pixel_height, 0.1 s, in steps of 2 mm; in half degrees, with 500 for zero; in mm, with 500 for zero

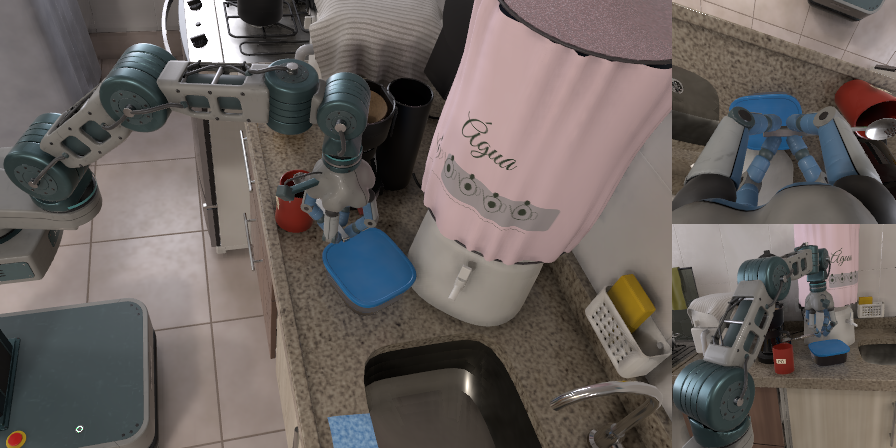R 78 756 618, 7 100 -1, 28 -1 96, 17, tips 0 -18 156, 18 0 156, 0 18 156, -18 0 156. Camera 1803, 7 77 64, 100 -10 0

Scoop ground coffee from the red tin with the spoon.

R331215539501512500485t499521488i466501476m496462471r541501466
